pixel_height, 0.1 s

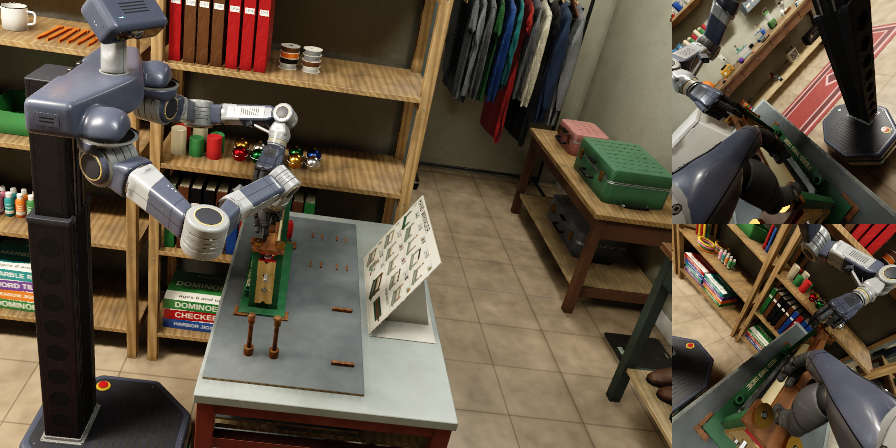R -78 881 1582, 0 100 0, -25 0 97, 31, tips 13 28 123, 24 74 125, 7 75 125, -10 40 66, -21 39 59. L -108 882 1873, 0 100 0, 27 0 96, 36, tips 18 -23 124, 24 -74 126, 6 -74 125, -10 -40 66, -21 -39 59. Base. Camera 1114, 7 46 89, 99 -14 0

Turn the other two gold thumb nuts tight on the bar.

R261236231500499500508t494491500i500499500m500500499r500500500l500500499 L264186231500500500504t499504501l500500500 B500500500
